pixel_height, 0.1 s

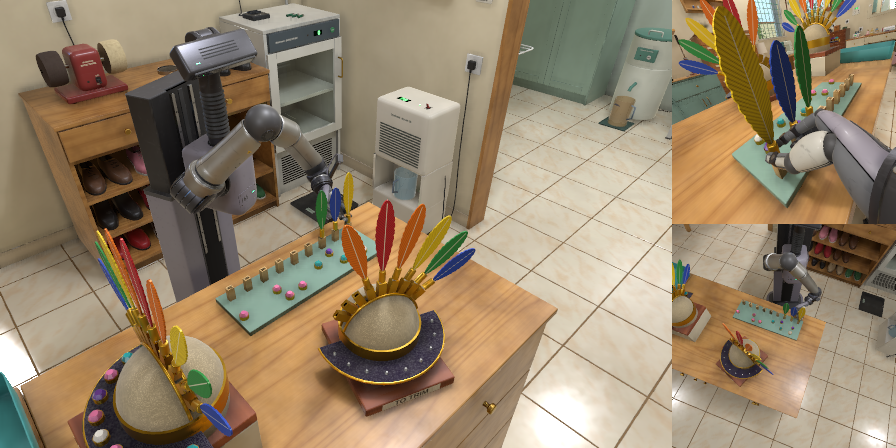R 21 770 1104, 76 48 -44, -50 -1 -87, 4, tips 13 26 105, 13 49 107, 6 37 62, -8 34 55. Base. Camera 839, -1 58 81, 100 1 0

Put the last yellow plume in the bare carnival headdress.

R345216069500500500496t501511496i502489495m500500497r500500497
